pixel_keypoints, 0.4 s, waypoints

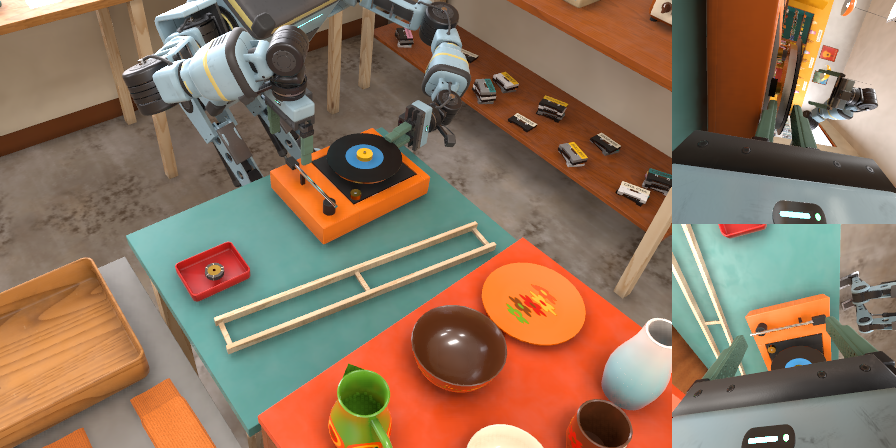R -93 -166 1278, -3 70 72, -57 -60 56, 110. L 130 -195 1503, -71 49 -50, 3 -69 -72, 20. Camera 1030, 3 -69 -72

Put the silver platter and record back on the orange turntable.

R452303500 L597335514567353513564376516
